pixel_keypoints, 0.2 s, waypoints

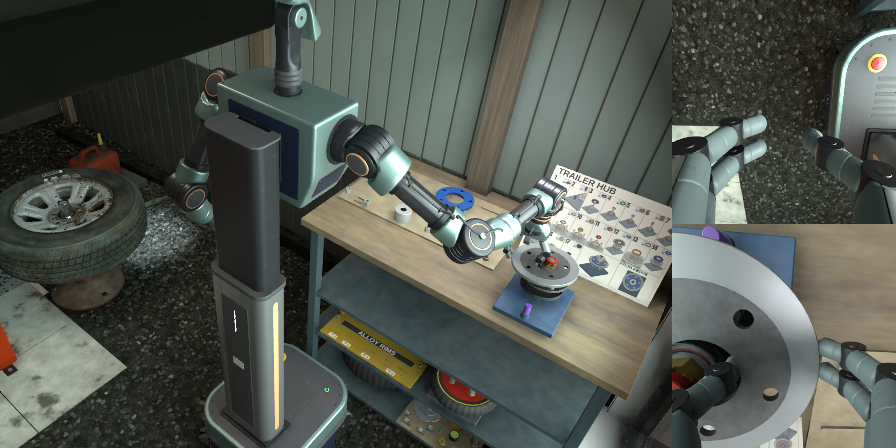R 550 96 1629, -8 76 64, -87 -37 33, 58, tips 0 -40 145, 12 35 146, -12 36 147. L -394 189 2046, -16 74 66, 72 54 -43, 30, tips 0 24 145, 12 -23 147, -12 -23 147. Base. Camera 2028, 6 -78 -62

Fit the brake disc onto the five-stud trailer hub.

R698501500699556499670539501t500498500i500502500m500502500 L395541500399581499388568501t500500500i500500500m500500500 B500500500
